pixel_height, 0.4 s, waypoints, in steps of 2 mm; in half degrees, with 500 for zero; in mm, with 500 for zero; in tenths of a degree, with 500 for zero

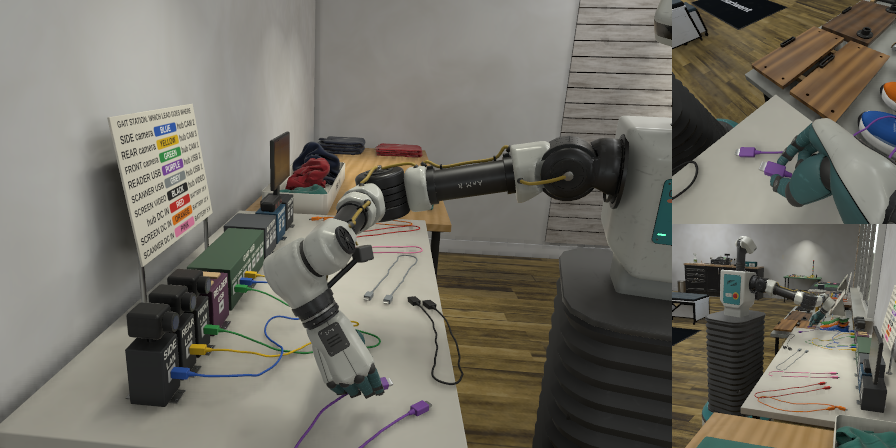R 72 466 712, 42 82 40, 32 28 -90, 4, tips 15 32 124, 16 59 126, 6 44 67, -9 40 59, -21 41 54. Base. Camera 1325, 1 28 96, 100 -2 0

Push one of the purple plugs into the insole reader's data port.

R354375439531548531496t502516494i503484493m500501496r500501497l500501498 B500500501
